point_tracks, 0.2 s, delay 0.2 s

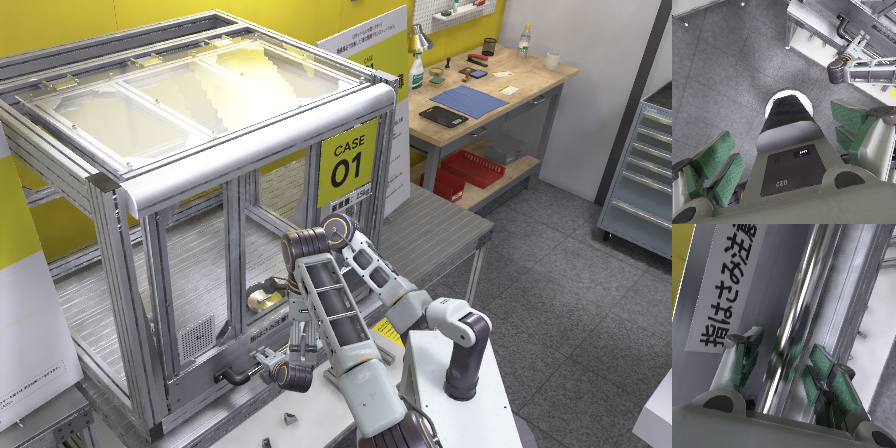R -215 415 1894, -46 3 89, 38 91 16, 62. L -66 235 1286, -5 82 57, -2 -57 82, 112. Camera 1555, 5 -82 -57
0: (278.0, 369.5, 1.787)
1: (257.1, 350.6, 1.887)
2: (268.1, 374.5, 1.901)
10: (303.5, 294.5, 1.218)
11: (302.9, 316.9, 1.340)
12: (301.7, 364.1, 1.232)

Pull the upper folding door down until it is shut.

0: (278.1, 369.5, 1.785)
1: (257.1, 350.5, 1.884)
2: (268.3, 374.6, 1.898)
10: (303.7, 294.9, 1.217)
11: (303.2, 317.3, 1.339)
12: (302.0, 364.5, 1.231)
